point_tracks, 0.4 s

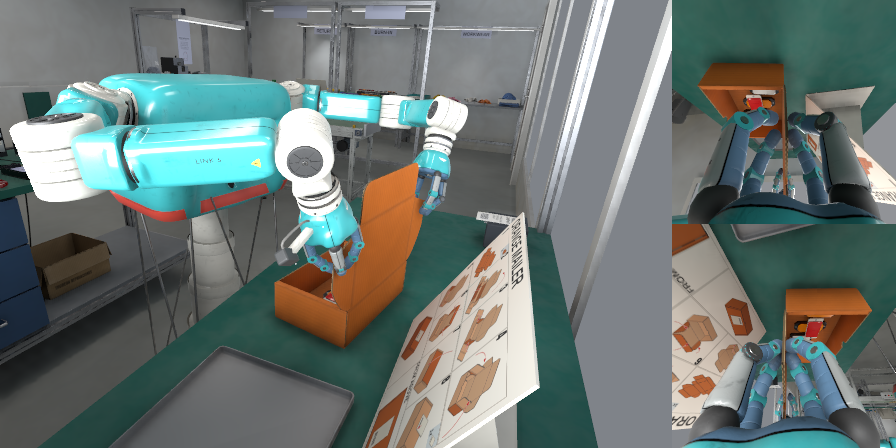R 5 61 611, 20 72 67, -21 -63 74, 6, tips 0 -9 124, 10 0 124, 0 10 125, -10 0 124. L 185 -35 873, -28 96 -1, 92 27 28, 16, tips 0 16 123, 18 0 123, 0 -14 123, -13 0 124. Base. Camera 475, 5 -93 -37
0: (321.0, 204.3, 0.531)
1: (340.1, 268.7, 0.602)
2: (336.5, 256.9, 0.621)
3: (0.000, -0.009, 0.124)
4: (0.010, 0.000, 0.124)
5: (0.000, 0.010, 0.125)
6: (-0.010, 0.000, 0.124)
10: (434.0, 154.9, 0.875)
11: (426.0, 209.5, 0.878)
12: (411.9, 204.9, 0.868)
13: (0.000, 0.016, 0.123)
14: (0.018, 0.000, 0.123)
15: (0.000, -0.014, 0.123)
16: (-0.013, 0.000, 0.124)
base: (0.000, 0.000, 0.000)

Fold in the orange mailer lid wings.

0: (306.0, 198.5, 0.550)
1: (331.0, 263.9, 0.613)
2: (332.1, 254.9, 0.628)
3: (0.000, 0.007, 0.115)
4: (-0.011, 0.000, 0.112)
5: (0.000, -0.013, 0.110)
6: (0.010, 0.000, 0.111)
10: (420.9, 153.1, 0.885)
11: (416.3, 206.9, 0.885)
12: (409.1, 205.1, 0.873)
13: (0.000, 0.009, 0.123)
14: (0.010, 0.000, 0.123)
15: (0.000, -0.005, 0.123)
16: (-0.012, 0.000, 0.123)
